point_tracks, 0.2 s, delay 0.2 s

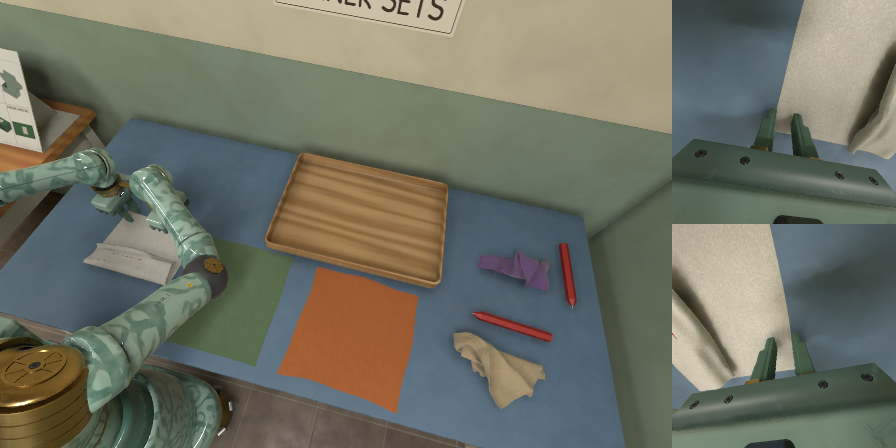R -451 19 977, -6 56 83, 30 -78 55, 22. L -603 -29 997, -5 54 84, -29 79 -53, 22. Base. Camera 874, 5 -53 -85
0: (164.3, 204.3, 0.878)
1: (175.2, 235.2, 0.965)
2: (183.1, 223.8, 0.988)
10: (110.2, 187.6, 0.897)
11: (126.6, 218.7, 0.986)
12: (135.2, 207.8, 1.008)
base: (0.000, 0.000, 0.000)

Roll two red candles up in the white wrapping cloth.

0: (164.0, 206.0, 0.879)
1: (175.7, 235.7, 0.969)
2: (182.0, 226.8, 0.987)
10: (109.9, 188.8, 0.898)
11: (127.2, 219.0, 0.989)
12: (134.0, 210.3, 1.007)
